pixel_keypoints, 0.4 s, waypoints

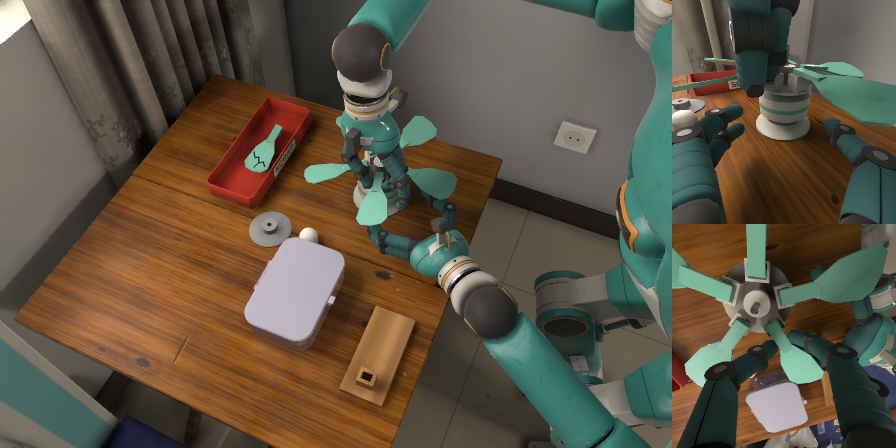R 61 -62 910, 12 65 75, 79 39 -47, 32, tips 0 -15 146, 12 12 148, -12 55 147. L 105 -26 951, -46 -63 62, 88 -41 24, 90, tips 0 54 145, 12 -52 146, -12 -53 146. Base. Camera 1451, -4 -57 -82

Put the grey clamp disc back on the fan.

R533341487516417498562447480t500479500i500523499m500509500 L605547500593453501533496500t500500500i500500500m500499500 B500500500
